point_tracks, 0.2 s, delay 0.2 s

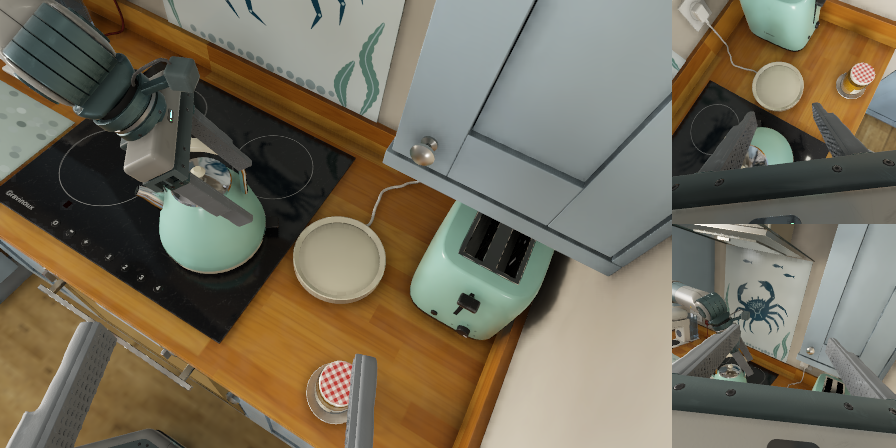R -56 73 224, 11 -81 57, 99 11 -4, 128. L -132 -49 611, 46 40 79, 11 86 -50, 83. Camera 811, 8 -51 -86
0: (135.3, 710.1, 0.155)
1: (81.4, 349.9, 0.227)
2: (369.6, 385.7, 0.221)
10: (174.5, 139.3, 0.516)
11: (239.4, 219.3, 0.585)
12: (239.3, 158.3, 0.636)

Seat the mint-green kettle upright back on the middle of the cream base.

0: (135.2, 710.3, 0.155)
1: (81.7, 349.9, 0.227)
2: (369.7, 386.1, 0.221)
10: (99.5, 80.6, 0.525)
11: (175.5, 163.3, 0.594)
12: (178.9, 108.9, 0.644)
